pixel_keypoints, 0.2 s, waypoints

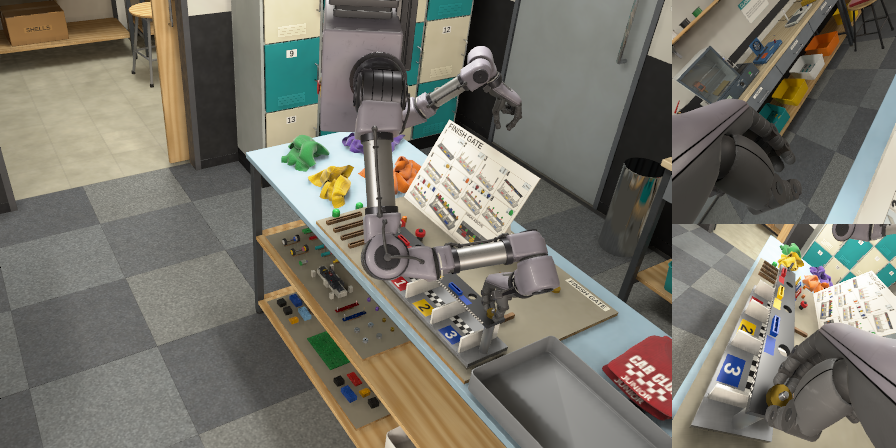R 372 208 1557, -5 81 58, -25 -58 78, 21, tips 15 28 124, 22 65 125, 5 65 125, -12 43 56, -28 40 51. L 522 -307 2036, -4 82 57, -100 -4 -2, 17, tips 15 -31 124, 22 -62 126, 5 -63 125, -11 -40 66, -27 -38 59. Base. Camera 1203, 4 -82 -57

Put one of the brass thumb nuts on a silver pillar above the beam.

R663570500654634504655623496t502518494i499492498m500491496r500500500l500499501 L673297500659351500674352500t500499500i501499500m500500500r500500499l500500500 B500500500
